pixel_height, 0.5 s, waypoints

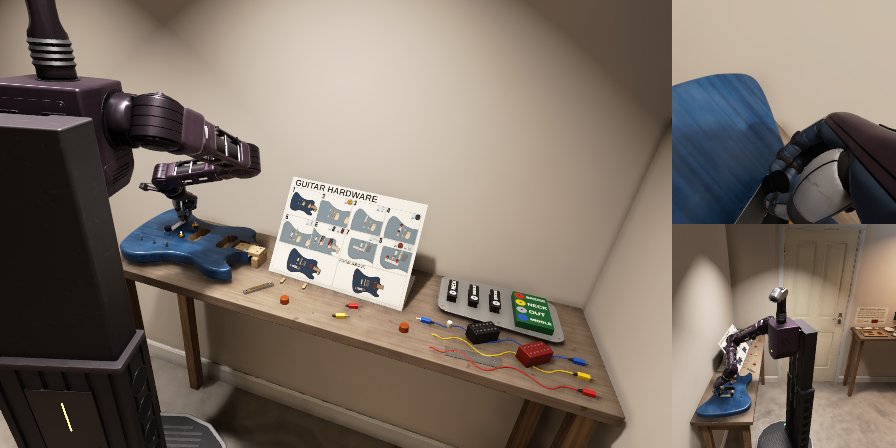R -477 572 1157, -1 100 1, 16 -1 99, 13, tips 10 27 104, 19 53 105, 5 52 106, -9 36 47, -18 35 43. Base. Camera 657, 3 44 90, 100 -7 0

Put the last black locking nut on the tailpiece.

R183215085499568499488t506511497i499494498m500493497r500499500l500500500 B500500500
